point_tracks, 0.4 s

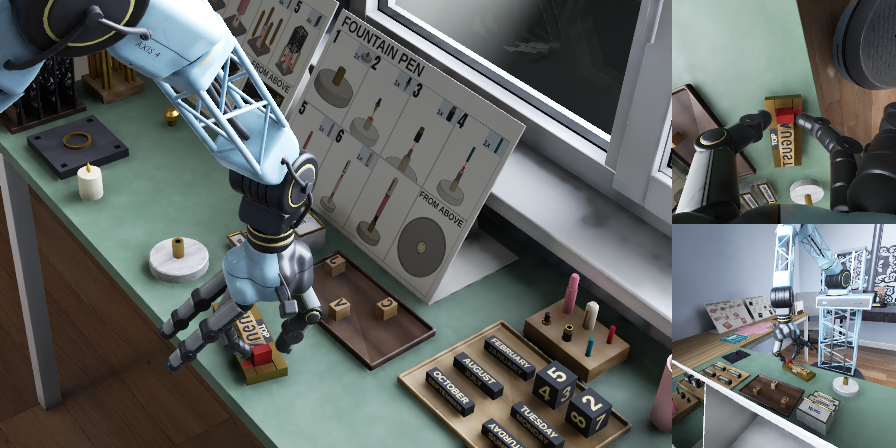R -97 159 1508, -8 79 60, -96 10 -26, 32, tips 0 -29 176, 30 125 156, 0 27 178, -30 125 156. Camera 1113, 4 -79 -62
0: (267.0, 272.4, 1.436)
1: (281.8, 338.4, 1.515)
2: (243.9, 343.2, 1.502)
3: (0.000, -0.029, 0.176)
4: (0.030, 0.125, 0.156)
5: (0.000, 0.027, 0.178)
6: (-0.030, 0.125, 0.156)

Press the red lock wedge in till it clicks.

0: (278.3, 262.0, 1.432)
1: (292.3, 328.7, 1.511)
2: (254.9, 333.4, 1.498)
4: (0.030, 0.125, 0.157)
5: (0.000, 0.026, 0.178)
6: (-0.030, 0.125, 0.157)
